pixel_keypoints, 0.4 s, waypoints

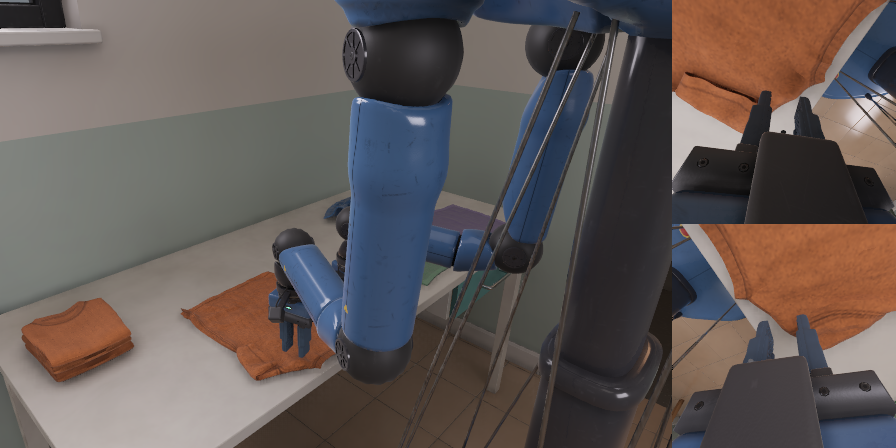R 33 204 1114, -2 92 40, -55 -35 76, 29. L -82 249 1002, -2 92 40, 88 20 -42, 28. Base. Camera 1484, 2 -92 -40

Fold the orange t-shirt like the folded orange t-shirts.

R515576499522650505504639493 L460620504466705496454685512 B500500500
